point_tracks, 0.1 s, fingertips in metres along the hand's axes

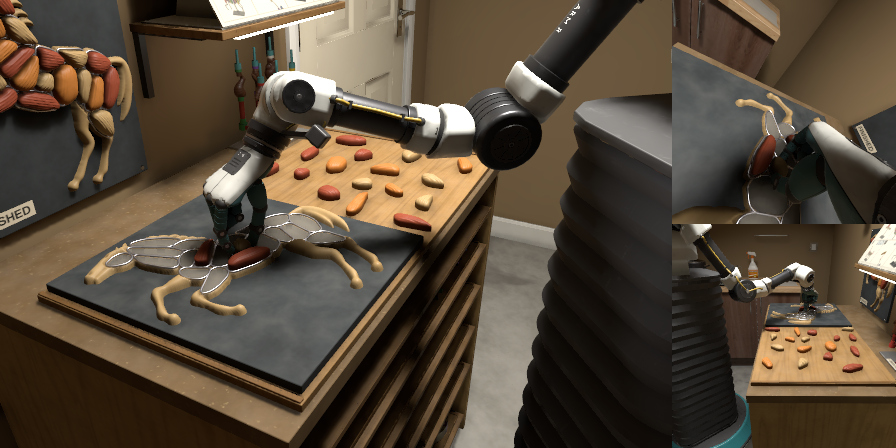R -142 27 838, 1 88 48, -78 30 -54, 11, tips 16 29 124, 16 65 125, 7 45 62, -10 43 56, -22 42 51. Base. Camera 471, -1 -88 -47
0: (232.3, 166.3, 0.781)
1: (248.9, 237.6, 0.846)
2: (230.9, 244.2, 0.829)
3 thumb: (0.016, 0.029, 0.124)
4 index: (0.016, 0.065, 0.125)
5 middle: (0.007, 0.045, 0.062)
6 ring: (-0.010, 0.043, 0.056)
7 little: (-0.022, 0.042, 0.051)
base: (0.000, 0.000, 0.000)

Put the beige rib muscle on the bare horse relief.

0: (232.5, 166.4, 0.780)
1: (246.1, 238.8, 0.843)
2: (234.4, 243.1, 0.832)
3 thumb: (0.016, 0.031, 0.123)
4 index: (0.016, 0.062, 0.125)
7 little: (-0.021, 0.041, 0.051)
